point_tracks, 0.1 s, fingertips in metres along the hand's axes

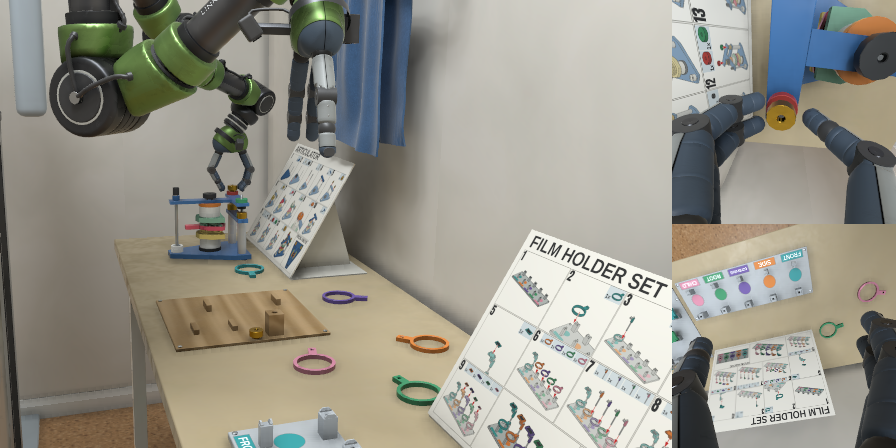R -24 -100 813, -3 97 22, -21 -22 95, 126, tips 0 -75 146, 12 74 147, -12 74 147. L -272 -101 1887, -1 98 22, -94 7 -34, 33, tips 0 25 146, 12 -25 147, -12 -24 146. Base. Camera 481, 3 -98 -22
0: (316.3, 23.3, 0.787)
1: (326.5, 141.7, 0.744)
2: (302.1, 127.8, 0.883)
3 thumb: (0.000, -0.075, 0.146)
4 index: (0.012, 0.074, 0.147)
5 middle: (-0.012, 0.074, 0.147)
10: (229.4, 137.7, 1.860)
11: (220.4, 184.5, 1.877)
12: (240.4, 183.4, 1.896)
13 thumb: (0.000, 0.025, 0.146)
14 index: (0.012, -0.025, 0.147)
15 middle: (-0.012, -0.024, 0.146)
base: (0.000, 0.000, 0.000)

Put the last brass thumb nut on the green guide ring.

0: (316.4, 23.3, 0.787)
1: (326.5, 141.7, 0.744)
2: (302.2, 127.8, 0.883)
10: (229.1, 132.0, 1.856)
11: (219.3, 179.0, 1.873)
12: (241.5, 177.7, 1.893)
13 thumb: (0.000, 0.028, 0.146)
14 index: (0.012, -0.028, 0.147)
15 middle: (-0.012, -0.028, 0.146)
